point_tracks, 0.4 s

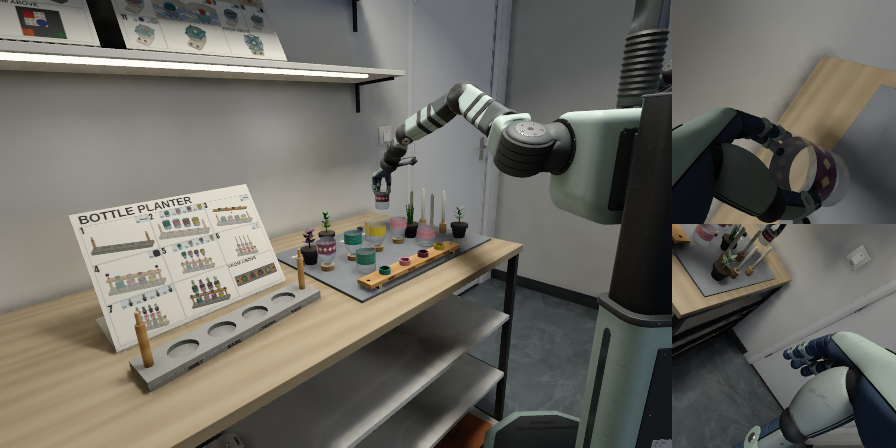R 868 -266 1058, 5 96 28, -75 -15 64, 81, tips 13 -10 103, 18 89 104, 3 90 105, -11 90 102. L 183 -119 1354, 5 96 28, 52 21 -83, 51, tips 12 -11 104, 20 -77 107, 5 -72 105, -8 -37 47. Base. Camera 1218, -5 -96 -28
0: (625.8, 94.3, 1.024)
1: (640.1, 135.8, 1.026)
2: (598.1, 136.2, 1.090)
3: (0.013, -0.010, 0.103)
4: (0.018, 0.089, 0.104)
5: (0.003, 0.090, 0.105)
6: (-0.011, 0.090, 0.102)
10: (381.4, 161.6, 1.320)
11: (387.6, 193.8, 1.324)
12: (376.2, 191.3, 1.383)
13: (0.012, -0.011, 0.104)
14: (0.020, -0.077, 0.107)
15: (0.005, -0.072, 0.105)
16: (-0.008, -0.037, 0.047)
base: (0.000, 0.000, 0.000)

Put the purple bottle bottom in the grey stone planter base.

0: (625.7, 94.3, 1.024)
1: (640.1, 135.8, 1.026)
2: (598.0, 136.2, 1.091)
10: (377.7, 152.1, 1.226)
11: (383.4, 186.5, 1.237)
12: (373.3, 184.8, 1.282)
13: (0.011, -0.022, 0.103)
15: (0.005, -0.061, 0.103)
